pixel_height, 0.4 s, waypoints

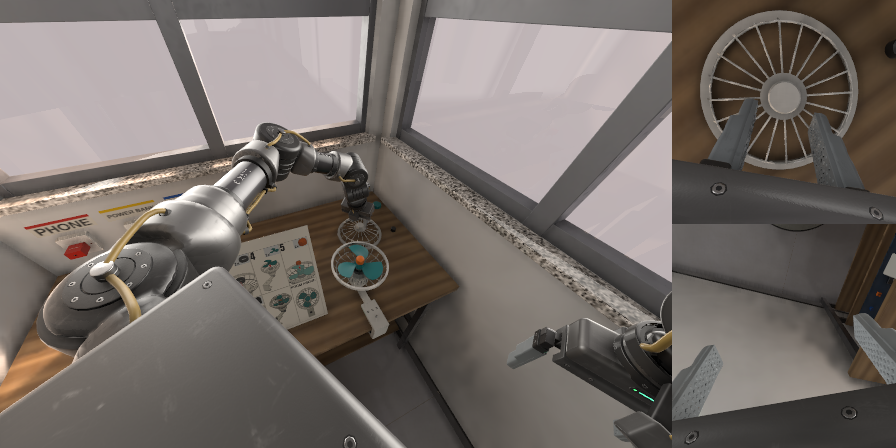R 312 375 56, 0 100 0, -77 0 64, 110. L 93 617 645, 15 94 30, 89 0 -45, 44. Base. Head 40 45. Camera 711, 0 70 71, 100 0 0

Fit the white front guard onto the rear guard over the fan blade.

R565390336 L359224059500500500500 B500500500
